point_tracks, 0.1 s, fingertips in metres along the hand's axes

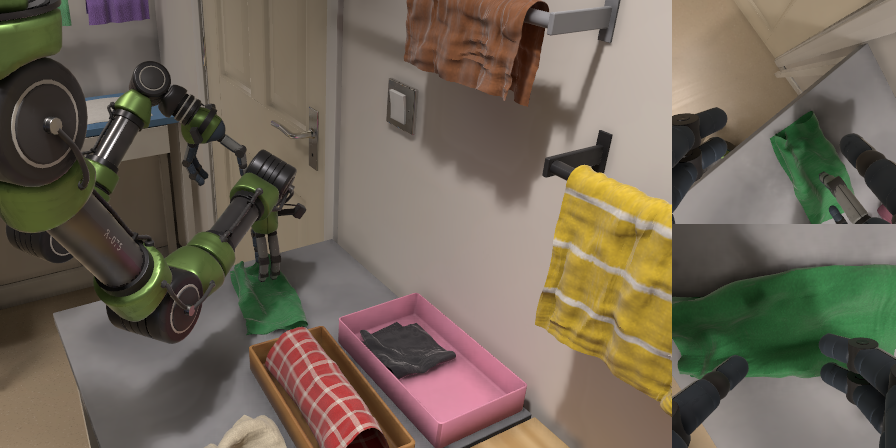R -144 81 1360, -2 88 47, 33 45 -83, 51, tips 0 -34 146, 12 33 147, -12 34 147. L -241 -107 1443, 25 77 59, 95 -9 -29, 80, tips 0 49 145, 12 -48 147, -12 -49 147. Base. Camera 796, 2 -88 -47
0: (260.9, 210.3, 1.303)
1: (258.5, 255.1, 1.389)
2: (267.1, 272.9, 1.331)
3 thumb: (0.000, -0.034, 0.146)
4 index: (0.012, 0.033, 0.147)
5 middle: (-0.012, 0.034, 0.147)
10: (200.4, 124.0, 1.372)
11: (242.7, 169.9, 1.428)
12: (200.0, 174.9, 1.457)
13 thumb: (0.000, 0.049, 0.145)
14 index: (0.012, -0.048, 0.147)
15 middle: (-0.012, -0.049, 0.147)
base: (0.000, 0.000, 0.000)

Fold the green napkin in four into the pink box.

0: (260.9, 223.7, 1.318)
1: (258.8, 267.3, 1.404)
2: (266.7, 285.4, 1.345)
3 thumb: (0.000, -0.035, 0.146)
4 index: (0.012, 0.033, 0.146)
10: (200.5, 124.0, 1.372)
11: (242.8, 169.9, 1.428)
12: (200.0, 174.9, 1.457)
15 middle: (-0.012, -0.048, 0.146)
